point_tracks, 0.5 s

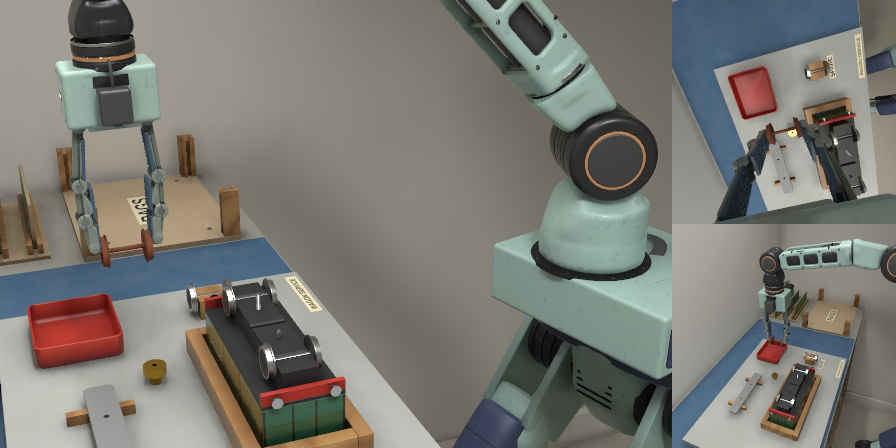R -232 3 1022, 2 93 38, 93 -15 33, 53. Base. Camera 568, 0 -93 -37
0: (110.6, 119.9, 0.977)
1: (88.6, 231.3, 1.010)
2: (156.0, 220.9, 1.034)
base: (0.000, 0.000, 0.000)

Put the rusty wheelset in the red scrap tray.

0: (53.1, 152.3, 1.033)
1: (35.1, 256.2, 1.067)
2: (96.3, 246.9, 1.090)
